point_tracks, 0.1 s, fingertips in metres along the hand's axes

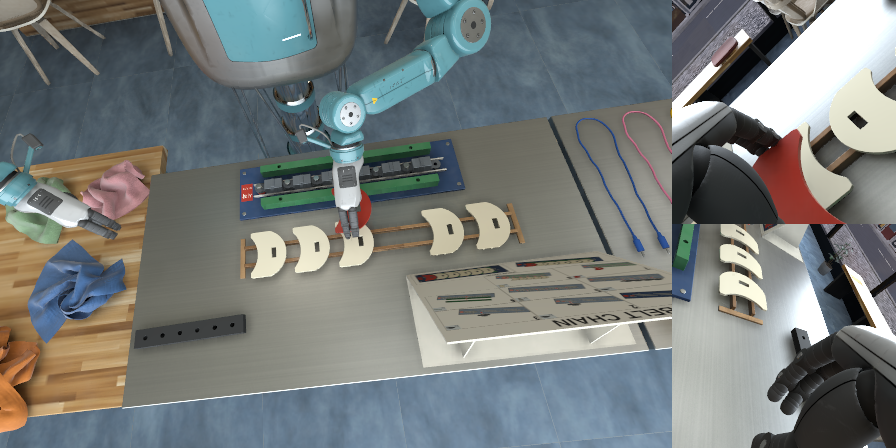R -489 2 680, 10 36 93, 86 43 -26, 27, tips 15 26 124, 23 68 125, 6 68 125. L 25 -33 722, 9 37 93, -11 -92 37, 96, tips 15 17 121, 21 -108 123, 5 -105 125. Base. Camera 736, -10 -37 -93
0: (52.6, 199.8, 0.569)
1: (96.8, 219.4, 0.686)
2: (111.9, 229.1, 0.674)
3 thumb: (0.015, 0.026, 0.124)
4 index: (0.023, 0.068, 0.125)
5 middle: (0.006, 0.068, 0.125)
10: (342.4, 182.5, 0.610)
11: (343.2, 185.7, 0.743)
12: (349.5, 232.3, 0.700)
13 thumb: (0.015, 0.017, 0.121)
14 index: (0.021, -0.108, 0.123)
15 middle: (0.005, -0.105, 0.125)
base: (0.000, 0.000, 0.000)

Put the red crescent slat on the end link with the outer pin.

0: (52.7, 199.8, 0.569)
1: (96.7, 219.3, 0.686)
2: (112.0, 229.1, 0.674)
3 thumb: (0.015, 0.025, 0.124)
10: (317.4, 173.9, 0.622)
11: (322.5, 178.9, 0.754)
12: (327.3, 223.5, 0.711)
13 thumb: (0.014, 0.011, 0.123)
14 index: (0.021, -0.101, 0.126)
15 middle: (0.005, -0.101, 0.126)
